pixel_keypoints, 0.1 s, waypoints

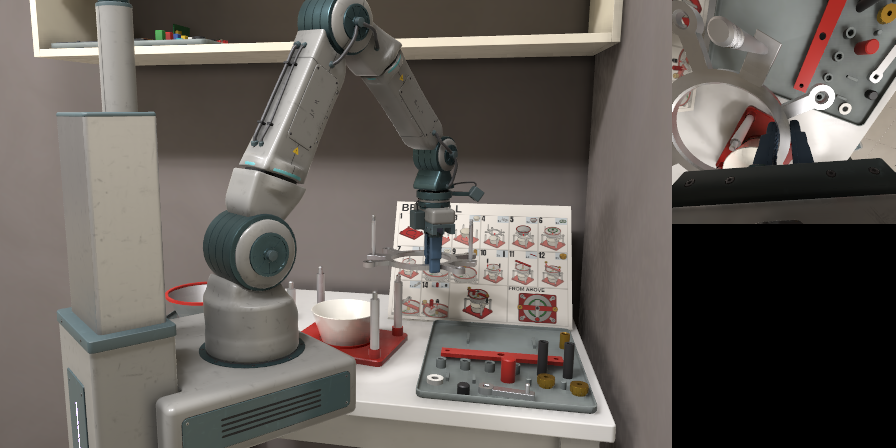R 194 83 1302, 0 98 18, 22 17 -96, 14. Base. Camera 495, 0 -98 -17

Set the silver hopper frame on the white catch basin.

R558470494555557490558560500 B501500500
